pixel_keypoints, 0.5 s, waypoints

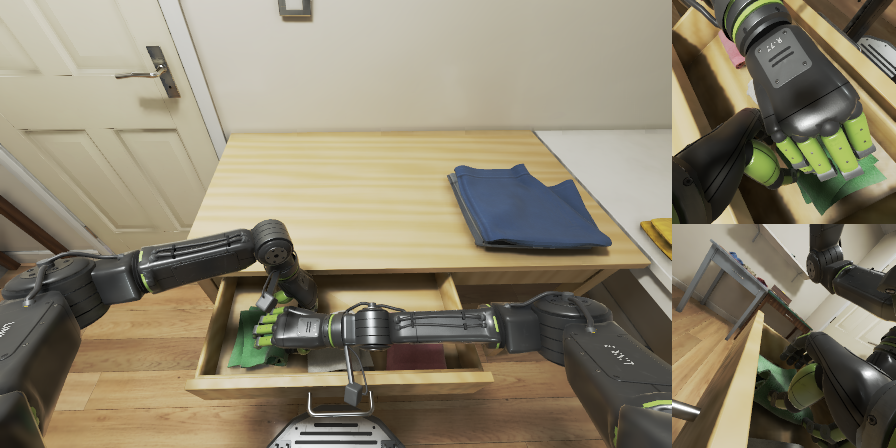R -126 254 578, -53 50 69, -84 -39 -37, 51, tips 15 14 124, 21 80 125, 4 79 125, -12 80 122, -27 82 109. L -113 202 634, -47 63 62, -88 -35 -32, 51, tips 15 -14 124, 20 -79 125, 4 -80 125, -12 -80 122, -28 -82 109. Base. Head 0 49. Camera 1346, 0 -66 -75

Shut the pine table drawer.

R467660499455686497427675501t500500500m500501500r500500500l499500500 L473591501439624503465634499t500501500i500500500m500500500r500500500l500500501 B500500500 E499500
